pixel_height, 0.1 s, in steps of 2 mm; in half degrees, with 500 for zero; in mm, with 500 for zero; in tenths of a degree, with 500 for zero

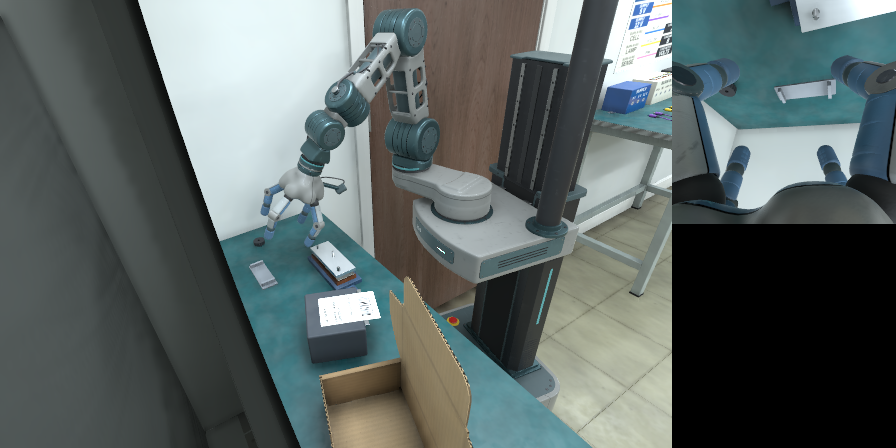R -168 487 804, -46 89 -3, -45 -26 -85, 119, tips 0 -68 157, 71 0 158, 0 70 157, -72 0 158. Base. Camera 1405, -5 52 85, 100 9 0

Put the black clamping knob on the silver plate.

R267219459522466508478t500513500i488500500m500488500r511500500 B500500500
